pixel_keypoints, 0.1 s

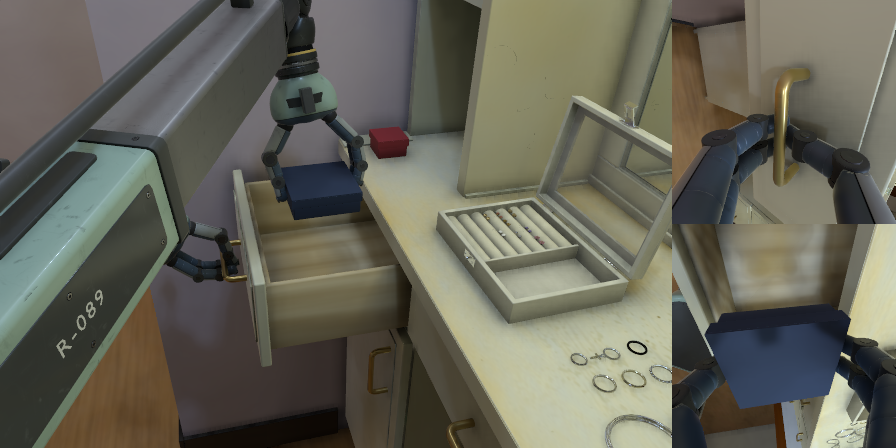R -23 -59 786, 18 93 32, 96 -24 15, 89, tips 0 -55 146, 12 51 147, -12 52 147. L -173 63 916, 79 39 48, 57 -75 -33, 0, tips 0 4 143, 12 -3 145, -12 -3 145. Camera 1287, 0 -84 -54

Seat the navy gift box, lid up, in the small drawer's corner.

R470348532455481532518460528t500517500i500485500m500484500 L325514500t500489494i500508496m500508496
